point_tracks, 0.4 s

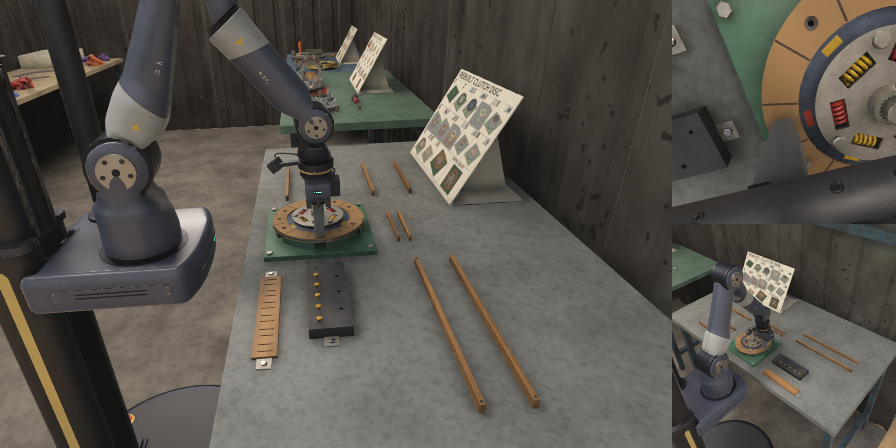R -34 10 956, 3 89 46, -8 -45 89, 0. Base. Camera 498, -3 -89 -46
0: (315.4, 173.7, 0.901)
1: (318.7, 230.0, 0.947)
2: (318.3, 225.6, 0.965)
base: (0.000, 0.000, 0.000)

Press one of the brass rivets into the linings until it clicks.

0: (315.7, 177.6, 0.905)
1: (319.0, 233.5, 0.951)
2: (318.5, 228.9, 0.969)
